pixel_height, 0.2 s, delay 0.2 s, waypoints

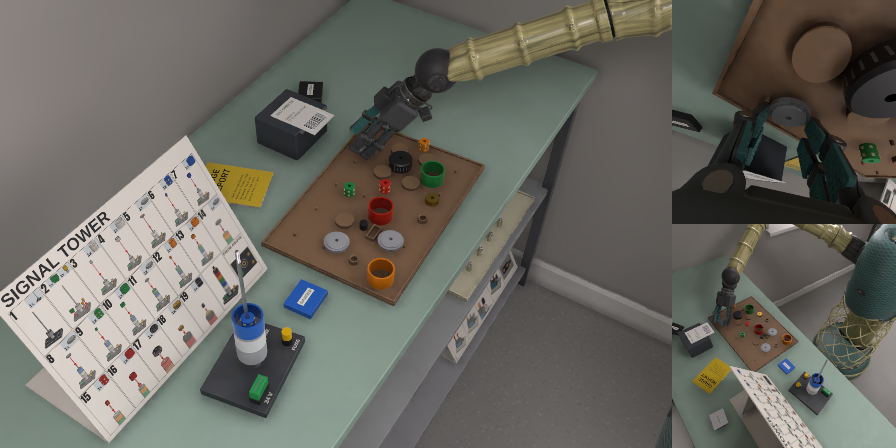R 54 1084 1240, -61 79 3, -5 0 -100, 49. Base. Camera 1122, 0 74 68, 100 0 0

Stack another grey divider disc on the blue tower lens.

R362133053499500499490 B501500500
